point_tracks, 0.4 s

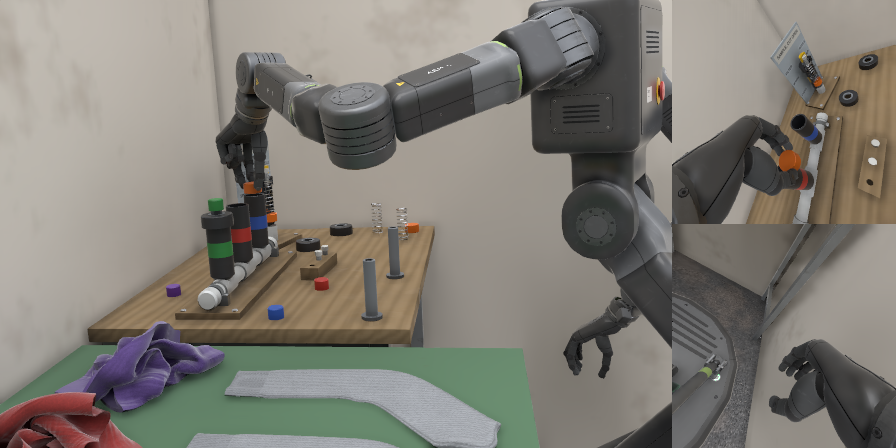R 577 333 1683, 6 98 20, -86 -5 51, 40, tips 15 20 124, 21 74 126, 4 75 125, -12 75 122, -28 77 109. L -156 -79 1368, 6 98 21, 53 14 -83, 26, tips 15 -25 124, 24 -65 126, 6 -66 125, -10 -43 56, -22 -42 51. Base. Camera 1180, -6 -98 -20
0: (588.8, 319.3, 1.659)
1: (601.9, 371.5, 1.668)
2: (574.9, 367.4, 1.698)
3: (0.015, 0.020, 0.124)
4: (0.021, 0.074, 0.126)
5: (0.004, 0.075, 0.125)
6: (-0.012, 0.075, 0.122)
7: (-0.028, 0.077, 0.109)
10: (245.3, 115.1, 1.343)
11: (256.4, 181.5, 1.349)
12: (245.6, 179.2, 1.387)
13: (0.015, -0.025, 0.124)
14: (0.024, -0.065, 0.126)
15: (0.006, -0.066, 0.125)
16: (-0.010, -0.043, 0.056)
17: (-0.022, -0.042, 0.051)
base: (0.000, 0.000, 0.000)

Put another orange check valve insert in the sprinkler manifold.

0: (588.8, 319.3, 1.659)
1: (601.9, 371.5, 1.668)
2: (574.8, 367.5, 1.698)
4: (0.021, 0.075, 0.126)
10: (228.9, 121.9, 1.324)
11: (238.4, 188.9, 1.335)
12: (230.9, 187.2, 1.361)
13: (0.017, -0.039, 0.121)
14: (0.023, -0.056, 0.123)
15: (0.006, -0.060, 0.124)
16: (-0.010, -0.043, 0.055)
17: (-0.021, -0.041, 0.051)
